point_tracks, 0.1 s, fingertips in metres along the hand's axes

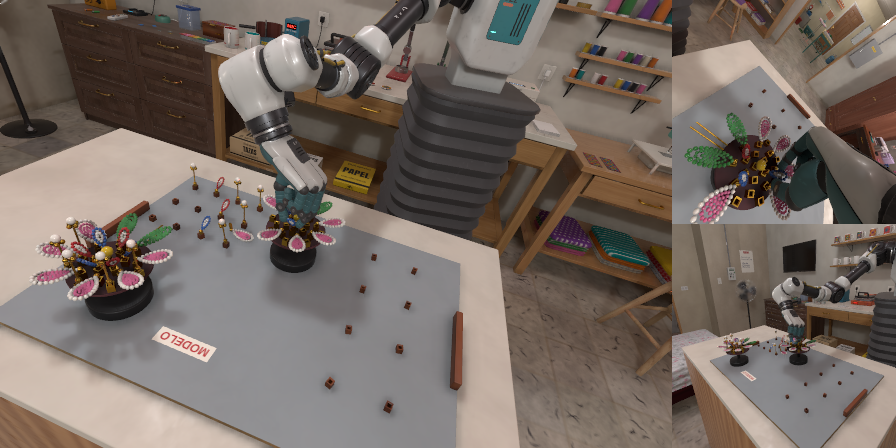R -72 -9 577, -26 84 47, 92 36 -13, 6, tips 16 31 124, 16 59 125, 7 44 70, -10 41 63, -22 40 57. Base. Camera 475, 16 -78 -60
0: (308.7, 150.9, 0.521)
1: (285.8, 214.9, 0.579)
2: (299.7, 220.4, 0.575)
3 thumb: (0.016, 0.031, 0.124)
4 index: (0.016, 0.059, 0.125)
5 middle: (0.007, 0.044, 0.070)
6 ring: (-0.010, 0.041, 0.063)
7 little: (-0.022, 0.040, 0.057)
base: (0.000, 0.000, 0.000)

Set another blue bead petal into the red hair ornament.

0: (309.1, 152.3, 0.523)
1: (286.6, 216.3, 0.580)
2: (298.6, 221.0, 0.577)
3 thumb: (0.015, 0.033, 0.124)
4 index: (0.016, 0.057, 0.125)
6 ring: (-0.010, 0.041, 0.064)
